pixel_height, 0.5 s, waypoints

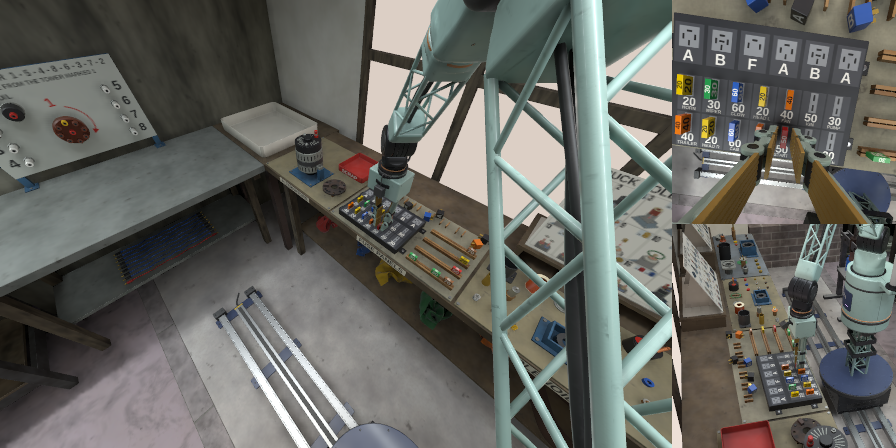R 174 664 604, 0 100 0, 70 0 -72, 22. Base. Camera 710, 0 74 67, 100 0 0

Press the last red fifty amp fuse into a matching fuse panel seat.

R385219074500489500499 B500500500
